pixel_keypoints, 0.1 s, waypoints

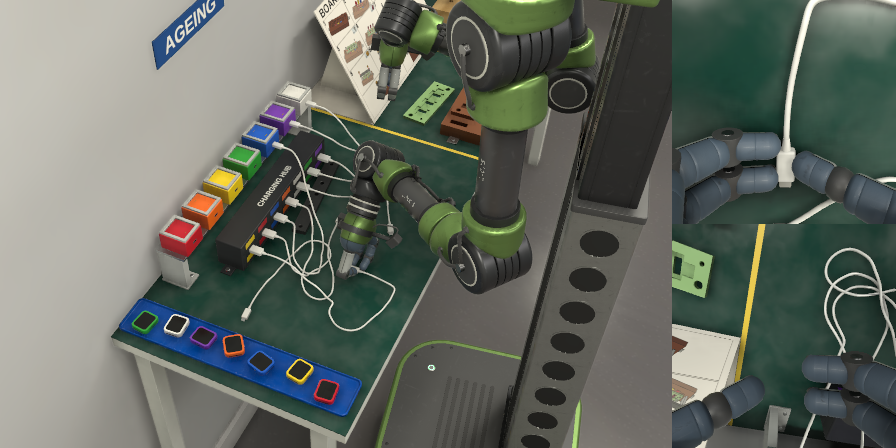R 110 -287 1850, -8 69 72, -12 71 -69, 23, tips 0 -21 129, 12 19 130, -12 19 130. L 38 93 1704, -3 73 68, -48 59 -66, 7, tips 0 14 129, 12 -11 130, -12 -10 130. Base. Camera 1292, 0 -69 -72

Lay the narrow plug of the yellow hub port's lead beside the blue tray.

R557230500551290502549310499t500499500i500500500m500500500 L512481493507554494511544492t500495498i500503499m500503499 B501500500
